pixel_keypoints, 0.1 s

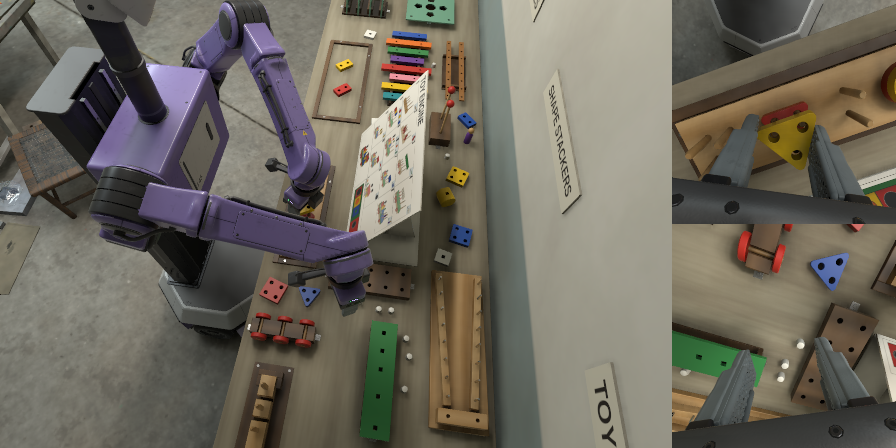R 14 150 835, -1 49 87, -35 -82 46, 56. L -89 -43 1028, -16 38 91, 62 -68 39, 47. Base. Camera 950, 1 -50 -87

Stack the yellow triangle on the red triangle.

R507573500 L468444507472465504458487508
